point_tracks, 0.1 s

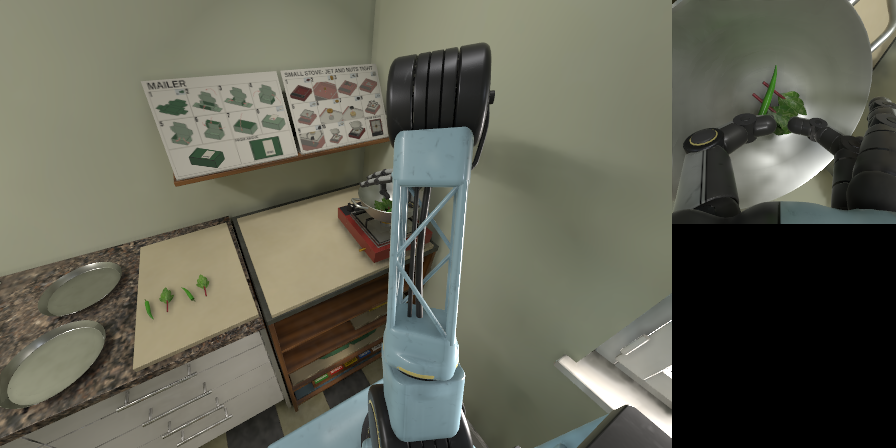R 202 -89 952, -37 56 74, -77 -63 9, 13, tips 0 -22 158, 30 113 166, 0 15 160, -30 113 166. Camera 724, 0 -78 -63
0: (407.3, 177.1, 0.863)
1: (392.1, 201.9, 0.951)
2: (385.2, 196.4, 0.954)
3: (0.000, -0.022, 0.158)
4: (0.030, 0.113, 0.166)
5: (0.000, 0.015, 0.160)
6: (-0.030, 0.113, 0.166)

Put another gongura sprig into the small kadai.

0: (407.2, 177.1, 0.863)
1: (393.0, 202.7, 0.950)
2: (384.2, 195.7, 0.954)
3: (0.000, -0.024, 0.158)
4: (0.030, 0.122, 0.159)
5: (0.000, 0.020, 0.161)
6: (-0.030, 0.122, 0.160)
